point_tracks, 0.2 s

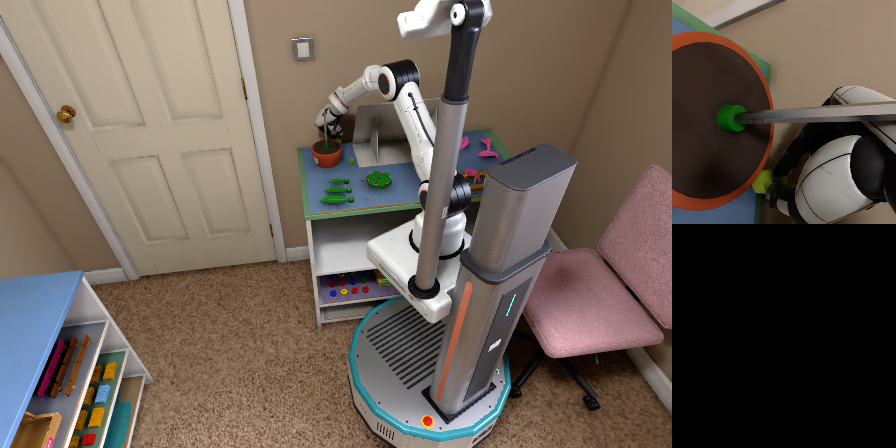R 5 -394 1841, 40 34 85, -84 -24 49, 0, tips 21 54 176, 23 80 177, 9 62 94, -14 58 84, -30 58 76. Base. Camera 1766, -4 -74 -67
0: (324.8, 119.9, 1.739)
1: (337.9, 135.2, 1.836)
2: (334.2, 134.6, 1.846)
3: (0.021, 0.054, 0.176)
4: (0.023, 0.080, 0.177)
5: (0.009, 0.062, 0.094)
6: (-0.014, 0.058, 0.084)
7: (-0.030, 0.058, 0.076)
base: (0.000, 0.000, 0.000)

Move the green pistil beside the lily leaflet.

0: (324.8, 119.9, 1.739)
1: (338.0, 135.2, 1.836)
2: (334.2, 134.6, 1.846)
3: (0.021, 0.060, 0.174)
4: (0.024, 0.074, 0.176)
5: (0.009, 0.062, 0.092)
6: (-0.014, 0.059, 0.081)
7: (-0.030, 0.058, 0.074)
